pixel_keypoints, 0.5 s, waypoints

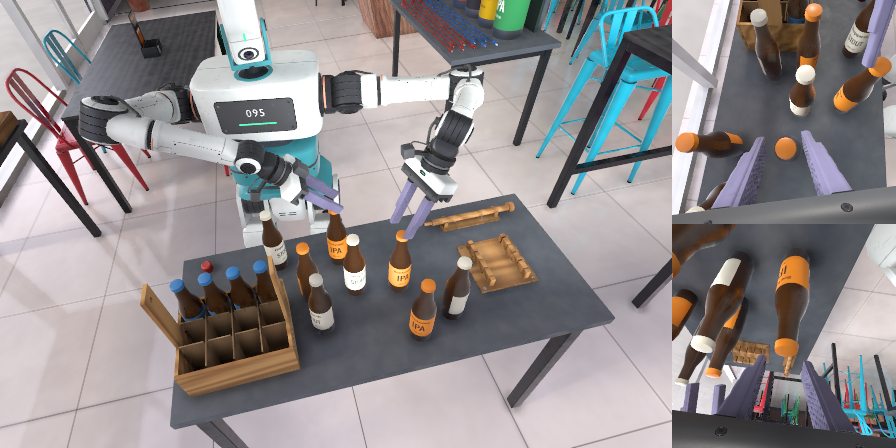R -2 -61 1007, 74 35 57, -20 -70 68, 48. L 160 5 918, -31 77 56, -43 -64 64, 48. Base. Camera 936, -7 -68 -73

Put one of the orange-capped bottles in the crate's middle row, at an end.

R464452526502491524497466523 L587440500 B500500500
